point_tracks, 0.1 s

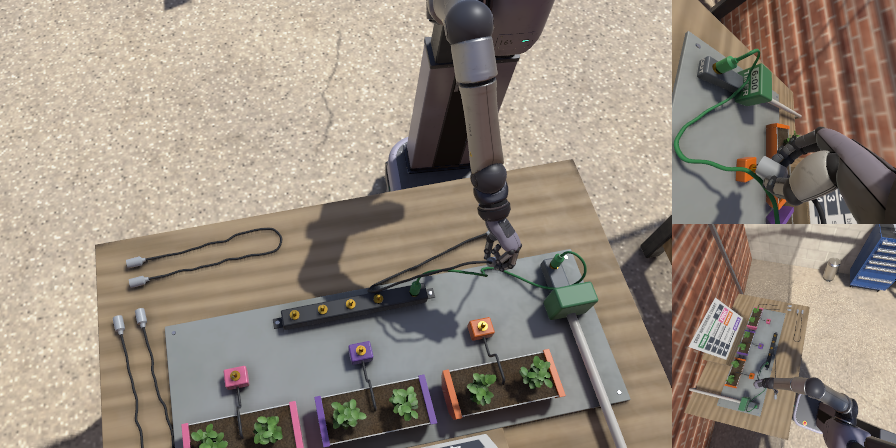R 339 78 1374, -25 69 68, 73 59 -34, 15, tips 13 24 104, 20 52 105, 6 52 105, -8 36 47. Base. Camera 2263, 0 -44 -90
0: (518.0, 220.6, 1.293)
1: (486.5, 254.5, 1.381)
2: (499.9, 264.6, 1.368)
3: (0.013, 0.024, 0.104)
4: (0.020, 0.052, 0.105)
5: (0.006, 0.052, 0.105)
6: (-0.008, 0.036, 0.047)
base: (0.000, 0.000, 0.000)

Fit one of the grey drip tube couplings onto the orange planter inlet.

0: (525.7, 241.7, 1.305)
1: (491.9, 282.2, 1.367)
2: (499.9, 287.9, 1.360)
3: (0.014, 0.043, 0.098)
4: (0.019, 0.042, 0.101)
5: (0.005, 0.041, 0.100)
6: (-0.008, 0.035, 0.048)
